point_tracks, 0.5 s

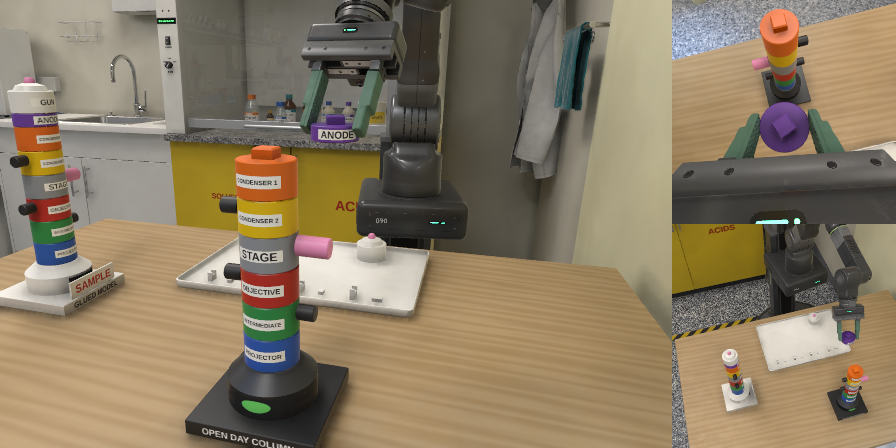R -2 -115 554, -25 93 -26, -91 -13 40, 54. Base. Camera 331, 1 -96 -28
0: (358.2, 33.6, 0.585)
1: (363.7, 123.5, 0.539)
2: (304.3, 120.3, 0.569)
base: (0.000, 0.000, 0.000)

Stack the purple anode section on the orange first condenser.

0: (332.4, -11.3, 0.466)
1: (302.3, 97.8, 0.426)
2: (257.1, 95.3, 0.468)
